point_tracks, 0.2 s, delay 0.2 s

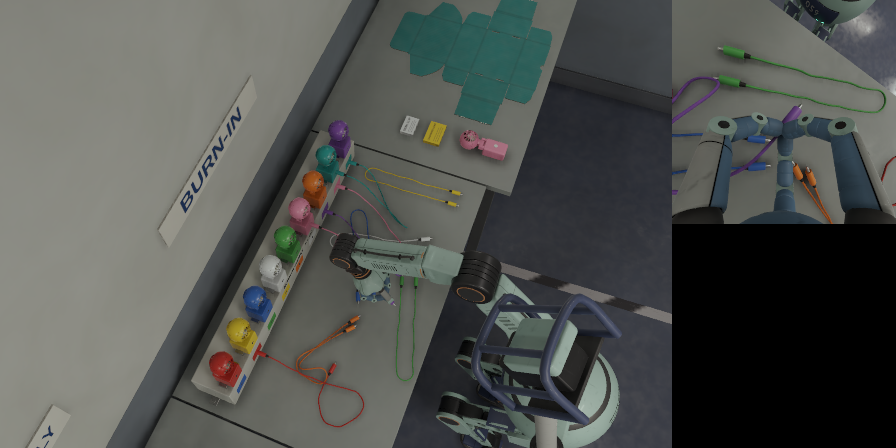R 143 209 1931, 46 55 70, -37 83 -41, 1, tips 0 -9 133, 5 3 131, -8 6 133. Base. Camera 1868, -4 -47 -88
0: (366.7, 275.2, 1.847)
1: (385.9, 292.7, 1.935)
2: (383.4, 299.1, 1.926)
3: (0.000, -0.009, 0.133)
4: (0.005, 0.003, 0.131)
5: (-0.008, 0.006, 0.133)
base: (0.000, 0.000, 0.000)

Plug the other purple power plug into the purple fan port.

0: (368.6, 272.7, 1.831)
1: (385.8, 284.0, 1.931)
2: (382.5, 290.0, 1.927)
3: (0.000, -0.003, 0.128)
4: (-0.001, 0.000, 0.126)
5: (0.001, -0.001, 0.126)
